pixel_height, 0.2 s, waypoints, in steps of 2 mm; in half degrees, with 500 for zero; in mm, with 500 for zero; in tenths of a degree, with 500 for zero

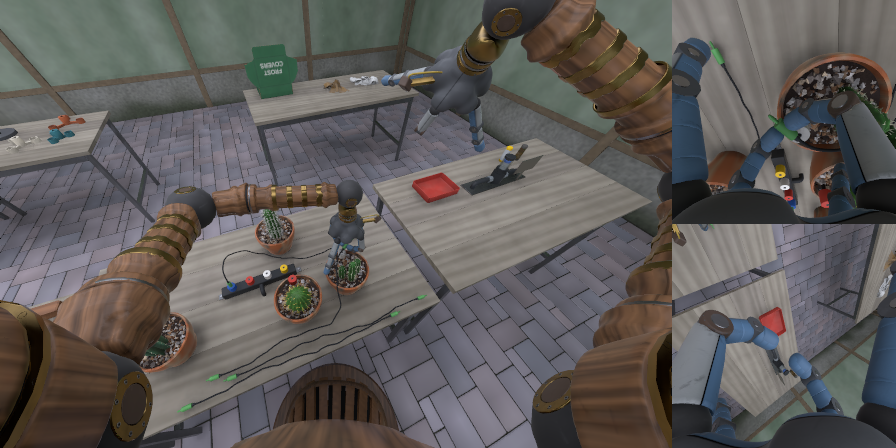R 242 273 580, 0 82 57, 60 -46 65, 25, tips 0 -22 163, 144 0 159, 0 22 163, -144 0 159. L 37 737 485, 0 100 0, 83 0 -56, 8, tips 0 14 161, 115 0 177, 0 -14 162, -129 0 171. Base. Camera 892, 0 77 63, 100 0 0

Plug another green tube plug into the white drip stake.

R429116309500500500501t500500500i503500498m500501500r497500498 L345247074500500500492t500495496i501500500m500510493r500500500 B500500500
